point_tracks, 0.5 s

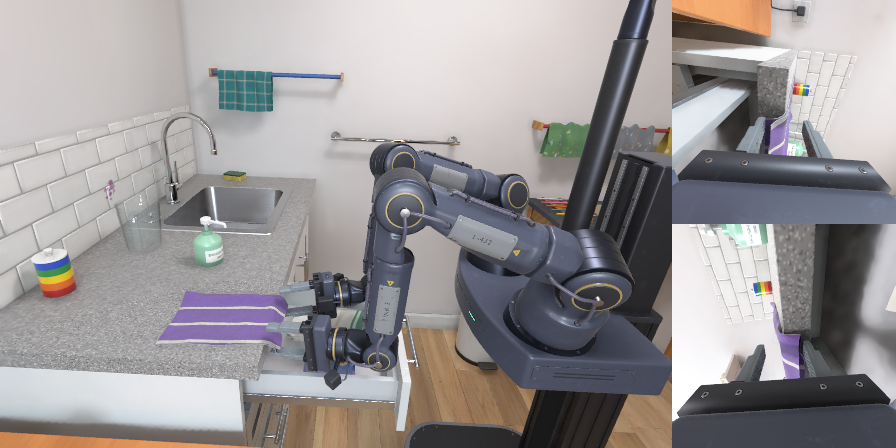R -123 189 922, -99 12 -10, 7 92 38, 54. L -129 244 797, -98 -1 22, -8 -92 -38, 53. Base. Camera 1451, 3 -92 -39
0: (333.2, 293.5, 0.934)
1: (282.8, 287.5, 0.908)
2: (286.6, 313.1, 0.936)
10: (329.3, 342.8, 0.771)
11: (271.6, 324.3, 0.783)
12: (276.4, 351.9, 0.811)
base: (0.000, 0.000, 0.000)

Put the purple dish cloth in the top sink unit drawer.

0: (335.7, 291.2, 0.932)
1: (285.4, 286.5, 0.907)
2: (288.8, 309.7, 0.932)
10: (332.5, 340.1, 0.767)
11: (274.8, 322.5, 0.780)
12: (278.9, 348.1, 0.806)
